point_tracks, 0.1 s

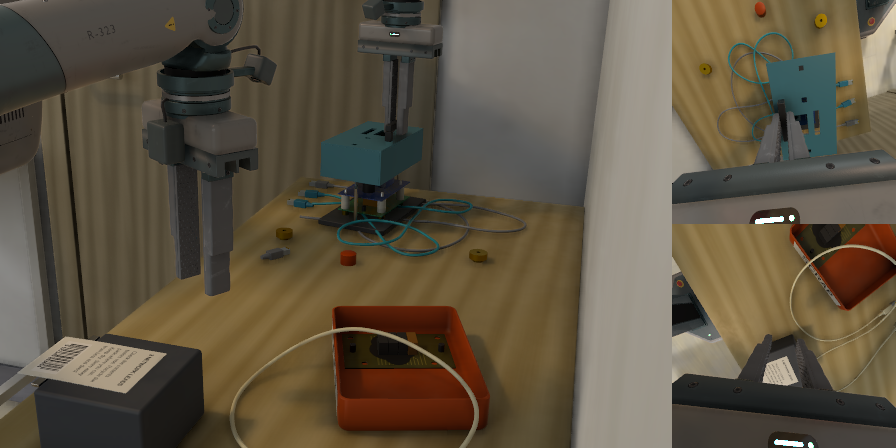R -133 49 814, -2 94 34, 67 27 -69, 42. L 100 -163 1352, -2 94 34, -89 -17 42, 10. Base. Camera 466, 2 -94 -34
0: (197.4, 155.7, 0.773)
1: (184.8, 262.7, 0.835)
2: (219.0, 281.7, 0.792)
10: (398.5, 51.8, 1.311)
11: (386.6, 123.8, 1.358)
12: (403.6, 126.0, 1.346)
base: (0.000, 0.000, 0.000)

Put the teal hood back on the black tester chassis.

0: (197.0, 155.5, 0.773)
1: (184.5, 262.5, 0.835)
2: (218.6, 281.5, 0.793)
10: (400.1, 75.4, 1.322)
11: (391.2, 146.4, 1.367)
12: (402.3, 148.0, 1.358)
